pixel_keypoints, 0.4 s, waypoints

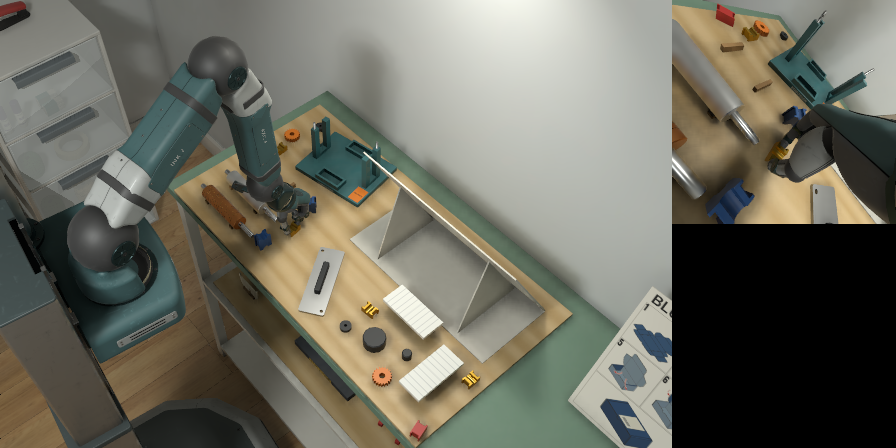R -101 5 1837, -7 73 68, 63 -50 60, 9, tips 15 30 124, 15 64 125, 6 43 69. Base. Camera 1467, -2 -62 -78

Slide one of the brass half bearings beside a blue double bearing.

R458442497454504498459498496t501515496i502486496m500500496 B500500500
